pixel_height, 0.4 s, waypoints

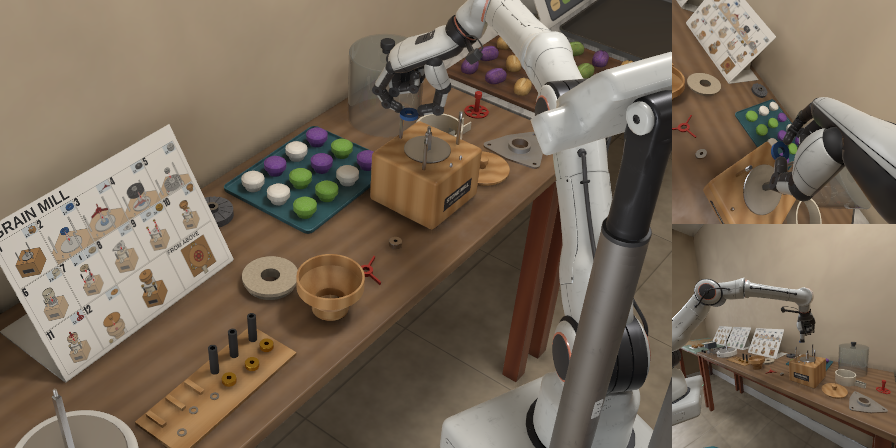R 158 1041 1633, -2 100 2, -97 -3 24, 16, tips 24 40 155, 25 90 157, 9 64 89, -14 61 80, -31 60 72. Base. Camera 1275, 1 63 78, 100 -1 0

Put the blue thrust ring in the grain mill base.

R428109225500502500485t501507498i501493497m500500500r500500500l501500501
